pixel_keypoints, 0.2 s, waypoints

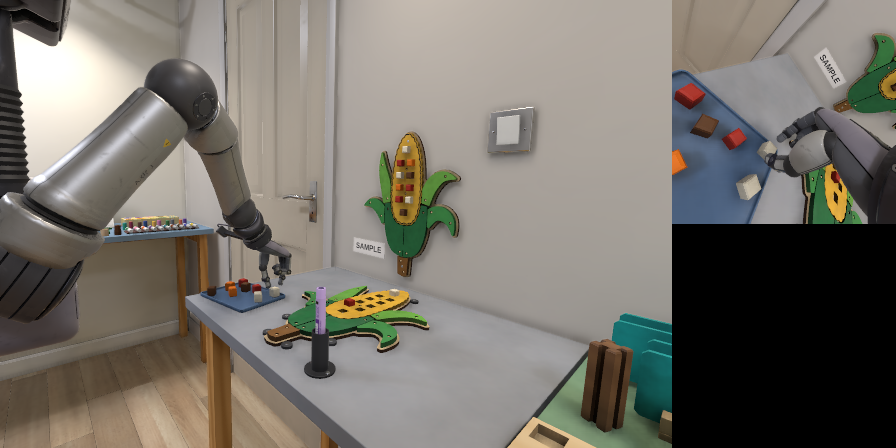R -148 139 811, -2 99 12, 71 -7 70, 11, tips 12 23 104, 13 57 105, 5 37 62, -8 34 55. Base. Camera 286, 2 -99 -13

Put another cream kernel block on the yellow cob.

R438518501432595498444589504t500500500i500500500m500500500r500499500
